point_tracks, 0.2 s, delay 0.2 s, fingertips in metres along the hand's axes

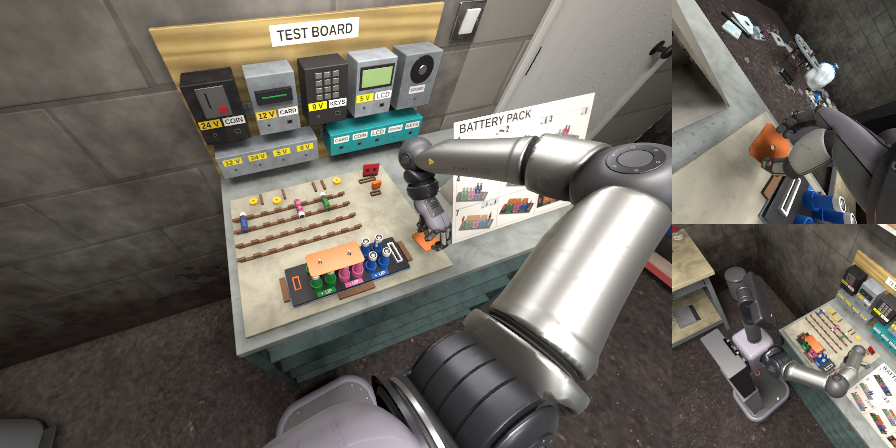R 222 30 585, 0 61 79, 49 69 -54, 39, tips 12 14 104, 20 65 105, 6 67 105, -8 36 48. Base. Head -25 52. Camera 1386, 0 -61 -79
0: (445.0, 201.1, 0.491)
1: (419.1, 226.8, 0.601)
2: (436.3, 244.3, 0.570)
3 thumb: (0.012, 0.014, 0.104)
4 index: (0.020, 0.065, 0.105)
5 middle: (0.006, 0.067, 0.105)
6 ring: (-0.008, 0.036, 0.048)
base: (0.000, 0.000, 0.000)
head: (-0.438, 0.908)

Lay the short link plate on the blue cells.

0: (443.2, 196.7, 0.477)
1: (419.5, 225.9, 0.584)
2: (432.2, 239.5, 0.559)
3 thumb: (0.014, 0.031, 0.101)
4 index: (0.019, 0.058, 0.104)
5 middle: (0.006, 0.058, 0.103)
6 ring: (-0.008, 0.035, 0.048)
